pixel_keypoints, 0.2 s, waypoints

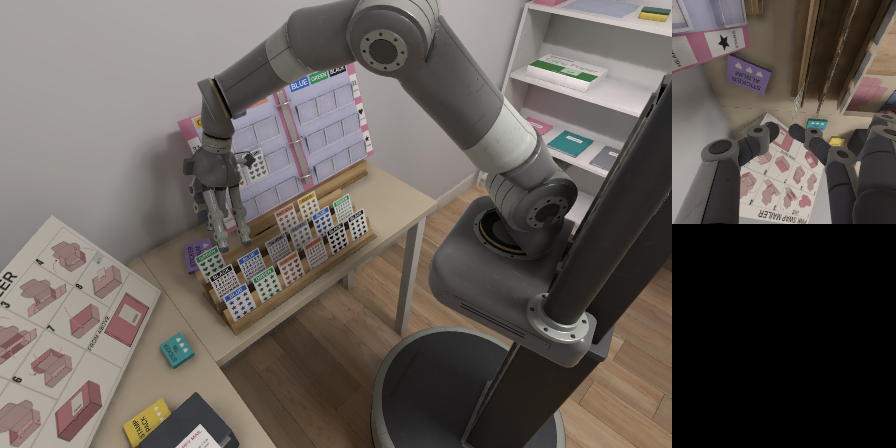R -296 -13 892, -27 83 49, 67 53 -53, 12, tips 0 -18 176, 30 118 163, 0 16 178, -30 125 157. Base. Camera 1558, -3 -73 -68

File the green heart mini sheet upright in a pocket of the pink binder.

R371445508362508507369520502t500500500i500507494m500500500r500499500 B500500500
